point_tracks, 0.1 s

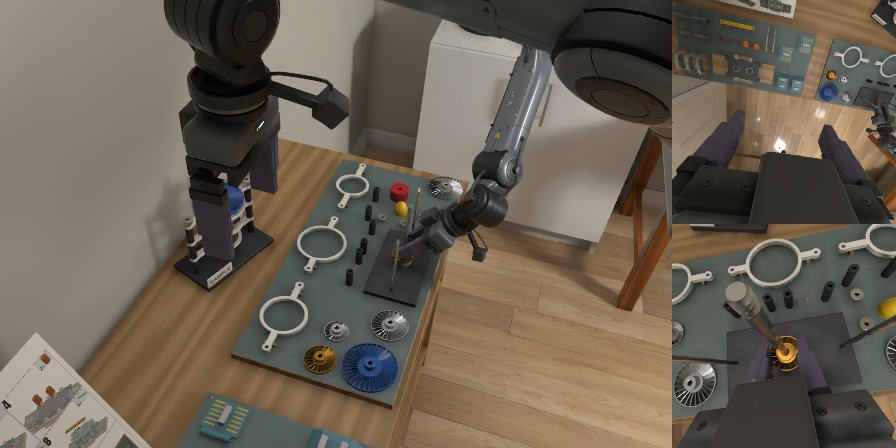R 156 47 1355, -64 39 66, 33 -64 69, 32. L -93 -13 625, -3 73 68, 33 -64 70, 94. Base. Camera 1042, 3 -73 -68
0: (449.1, 223.0, 1.276)
1: (404.0, 252.8, 1.337)
2: (410.0, 236.7, 1.374)
10: (231.4, 106.6, 0.543)
11: (264.5, 176.7, 0.665)
12: (215.2, 248.0, 0.585)
base: (0.000, 0.000, 0.000)

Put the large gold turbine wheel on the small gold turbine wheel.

0: (462.0, 223.8, 1.247)
1: (414.9, 255.8, 1.305)
2: (420.9, 237.3, 1.345)
10: (231.6, 106.6, 0.544)
11: (264.7, 176.7, 0.665)
12: (215.4, 248.0, 0.585)
